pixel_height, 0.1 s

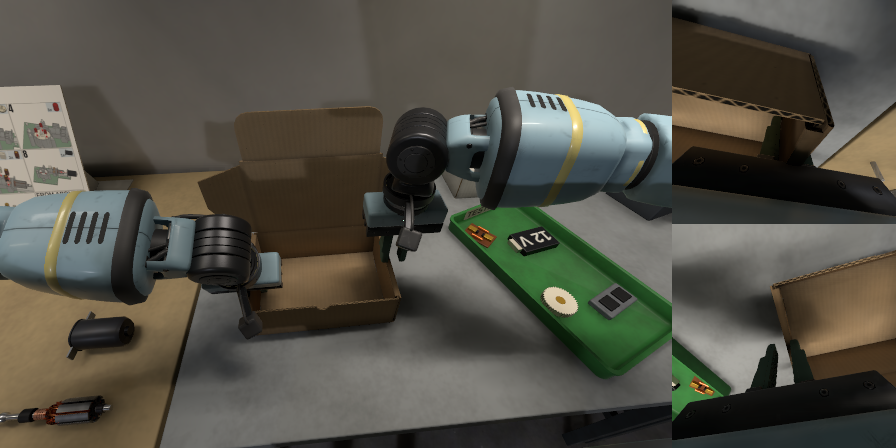R 97 402 320, -1 100 1, -100 -1 -9, 19. L -144 476 302, -3 93 36, -100 1 -10, 11. Base. Head -5 46. Camera 497, 0 72 70, 100 0 0

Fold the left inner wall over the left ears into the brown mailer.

R398248109499498500503 L255286024503500501499 B500500500
